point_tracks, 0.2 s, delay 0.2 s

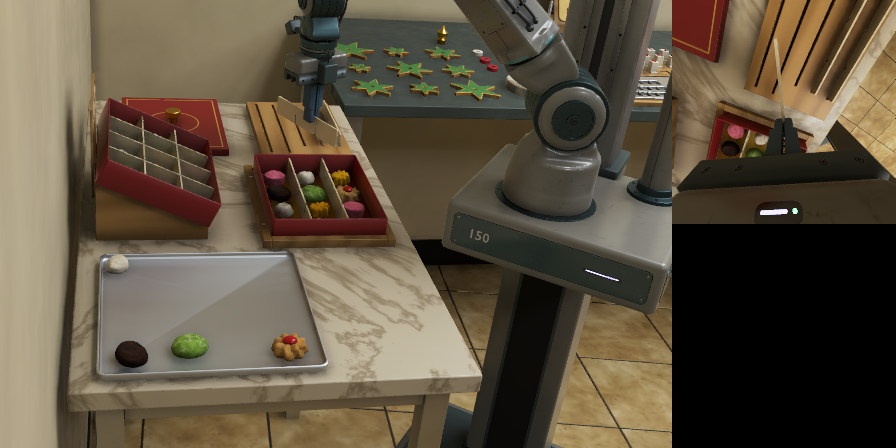R -46 -206 1793, -10 88 47, 77 -23 59, 2. Base. Camera 755, 10 -88 -47
0: (316.1, 52.6, 1.737)
1: (305.9, 114.7, 1.787)
2: (314.9, 112.9, 1.800)
base: (0.000, 0.000, 0.000)

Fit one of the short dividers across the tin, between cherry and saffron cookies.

0: (320.5, 61.9, 1.695)
1: (311.9, 125.8, 1.744)
2: (318.0, 122.9, 1.759)
